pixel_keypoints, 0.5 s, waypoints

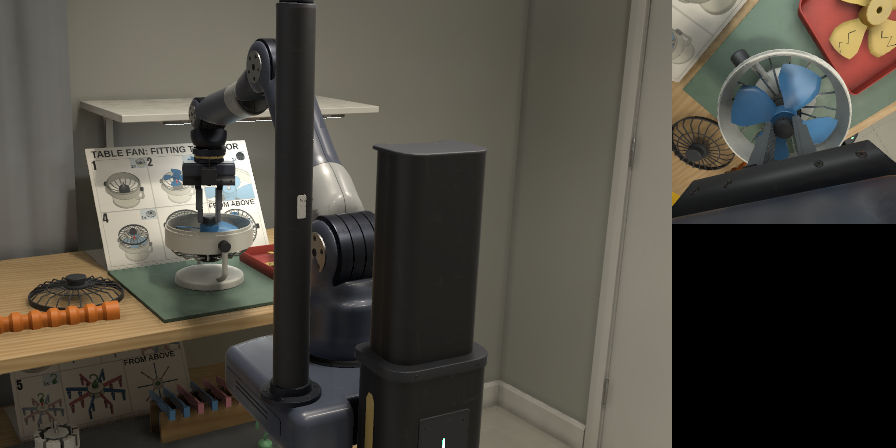R -276 -16 1815, -3 97 23, 99 -1 16, 27. Base. Camera 1416, 3 -97 -24

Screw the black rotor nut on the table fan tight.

R373407500369488503378489497 B500500500
